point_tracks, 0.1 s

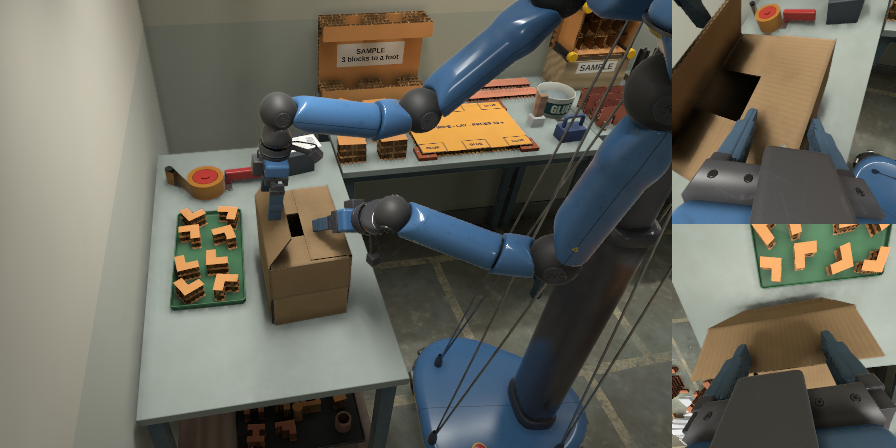R -146 -53 1235, -14 76 63, -24 -64 73, 94. L -11 3 1281, -55 10 83, 83 -2 56, 69. Base. Camera 1048, 3 -75 -66
0: (273.6, 154.2, 1.160)
1: (273.7, 215.4, 1.194)
2: (266.0, 184.2, 1.277)
10: (360.8, 218.8, 1.181)
11: (346.0, 223.9, 1.305)
12: (314.1, 224.6, 1.256)
base: (0.000, 0.000, 0.000)

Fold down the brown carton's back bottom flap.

0: (277.8, 166.0, 1.181)
1: (282.6, 225.3, 1.219)
2: (274.3, 193.9, 1.301)
10: (359.5, 220.0, 1.183)
11: (344.9, 225.1, 1.307)
12: (313.2, 226.1, 1.258)
